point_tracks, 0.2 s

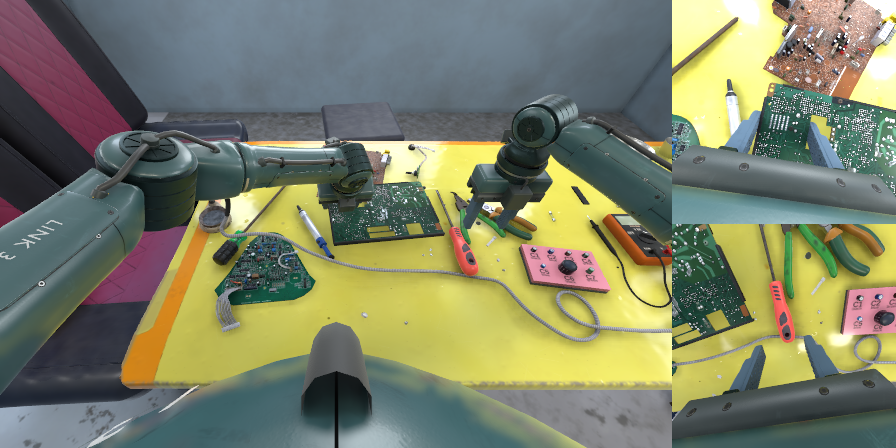R 286 -5 578, -2 66 75, 100 0 2, 55. L 11 -50 715, -7 24 97, 99 -8 9, 63. Base. Head 0 48. Camera 1163, 0 -67 -74
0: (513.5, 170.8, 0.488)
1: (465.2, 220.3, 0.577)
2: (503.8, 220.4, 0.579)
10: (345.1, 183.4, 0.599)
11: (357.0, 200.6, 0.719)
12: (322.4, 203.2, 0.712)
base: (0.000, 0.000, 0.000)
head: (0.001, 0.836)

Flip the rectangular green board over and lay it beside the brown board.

0: (513.4, 170.7, 0.487)
1: (464.9, 220.2, 0.577)
2: (503.9, 220.4, 0.578)
10: (344.6, 183.7, 0.602)
11: (354.9, 201.0, 0.721)
12: (324.5, 203.4, 0.715)
